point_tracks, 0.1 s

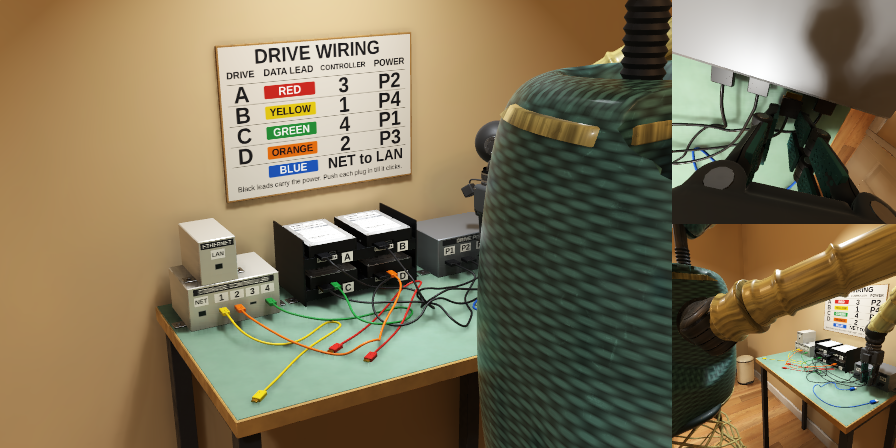R 332 61 1657, 5 97 25, 90 -16 41, 23. Base. Camera 619, -3 -95 -30
0: (496.2, 195.8, 1.627)
1: (487.7, 254.4, 1.648)
2: (504.7, 250.9, 1.666)
base: (0.000, 0.000, 0.000)

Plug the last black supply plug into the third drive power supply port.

0: (494.2, 194.4, 1.632)
1: (487.8, 252.5, 1.655)
2: (500.8, 249.8, 1.669)
